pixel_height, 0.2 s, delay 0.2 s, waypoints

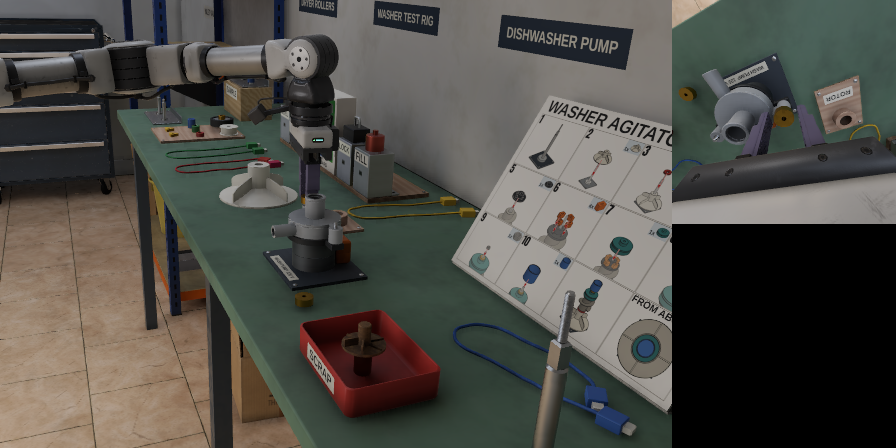R -32 343 1040, 0 100 1, -25 -1 97, 37. Camera 448, 1 35 94, 100 -4 0

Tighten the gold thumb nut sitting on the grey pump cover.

R308193106499446499463
